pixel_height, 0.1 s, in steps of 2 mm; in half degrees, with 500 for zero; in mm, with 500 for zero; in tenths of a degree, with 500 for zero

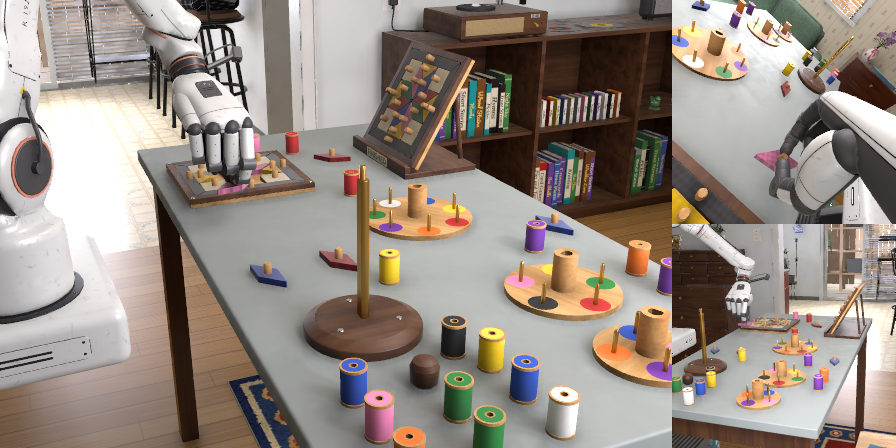R -182 428 1254, 4 100 -5, 56 -7 -83, 0, tips 25 50 154, 26 78 157, 9 64 89, -14 60 80, -31 59 73. Base. Camera 1246, -1 37 93, 100 1 0

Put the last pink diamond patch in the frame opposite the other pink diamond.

R226176408501505502500t501506498i501495497m500500500r500500500l501499500 B500500500
